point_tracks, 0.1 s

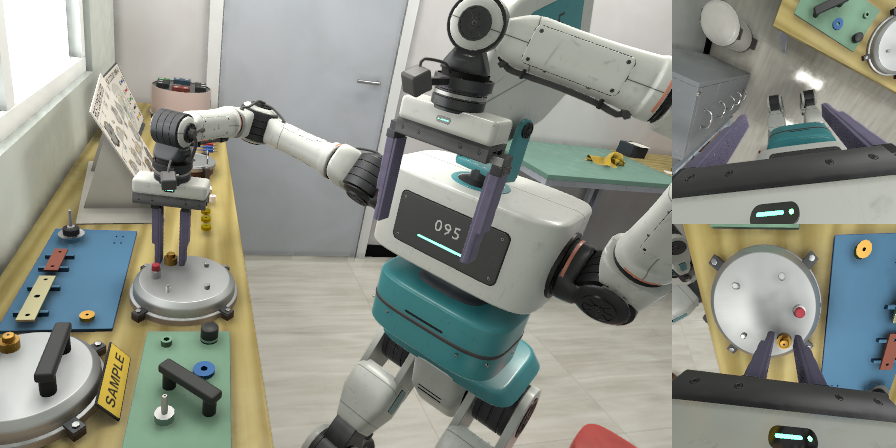R -325 65 945, -16 89 42, -98 -11 -13, 33. L 117 8 642, -16 89 42, -73 -39 56, 128. Base. Camera 1360, 16 -89 -42
0: (171.0, 200.2, 0.895)
1: (183.9, 257.4, 0.949)
2: (155.9, 254.5, 0.942)
10: (445.8, 142.7, 0.592)
11: (379.2, 208.4, 0.683)
12: (471.8, 253.0, 0.601)
base: (0.000, 0.000, 0.000)

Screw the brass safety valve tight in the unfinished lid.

0: (171.0, 200.3, 0.895)
1: (183.7, 254.3, 0.959)
2: (155.8, 257.8, 0.932)
